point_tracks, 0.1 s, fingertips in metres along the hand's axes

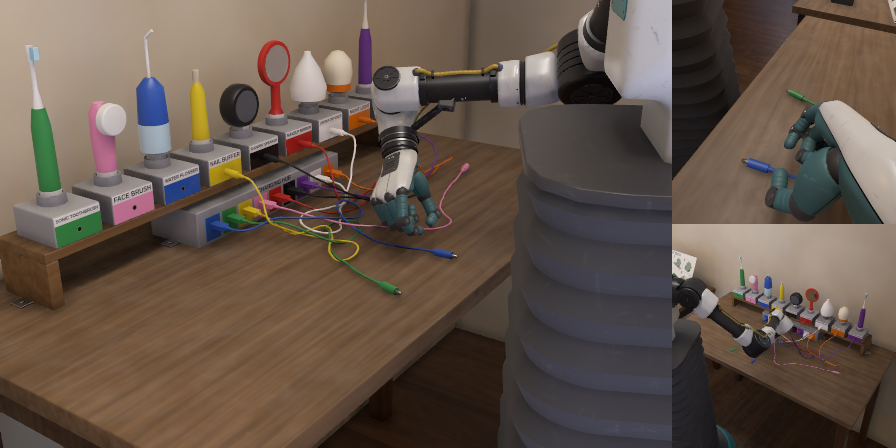R 142 14 1284, 44 89 6, -54 32 -78, 13, tips 18 27 106, 18 67 108, 7 43 74, -10 40 66, -22 39 59. Base. Camera 533, -1 -93 -38
0: (392.0, 163.1, 1.278)
1: (430.6, 228.8, 1.297)
2: (421.0, 235.7, 1.271)
3 thumb: (0.018, 0.027, 0.106)
4 index: (0.018, 0.067, 0.108)
5 middle: (0.007, 0.043, 0.074)
6 ring: (-0.010, 0.040, 0.066)
7 little: (-0.022, 0.039, 0.059)
base: (0.000, 0.000, 0.000)

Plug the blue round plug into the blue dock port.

0: (392.0, 163.9, 1.278)
1: (430.4, 229.6, 1.298)
2: (420.9, 236.6, 1.273)
3 thumb: (0.017, 0.027, 0.106)
7 little: (-0.021, 0.039, 0.060)
